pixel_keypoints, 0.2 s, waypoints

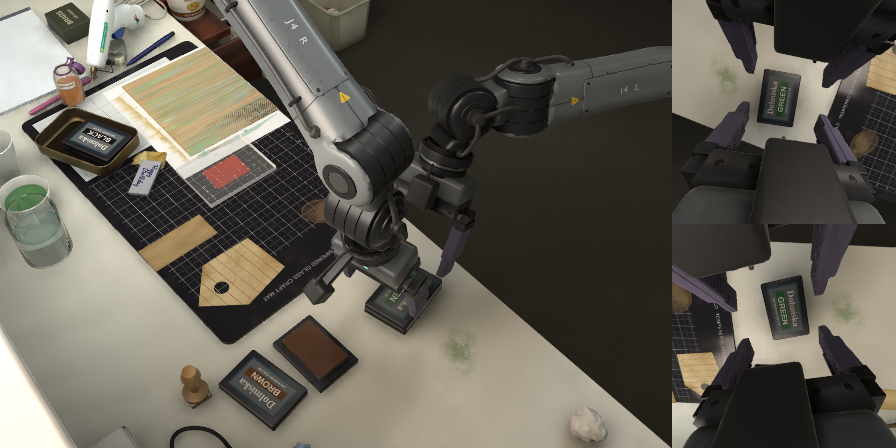R 63 79 988, 16 46 87, 80 46 -39, 94. L 104 33 1024, -25 86 44, -80 -45 41, 94. Base. Camera 884, -2 -64 -76

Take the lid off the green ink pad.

R541537511 L603431504542519503612576504 B500500500
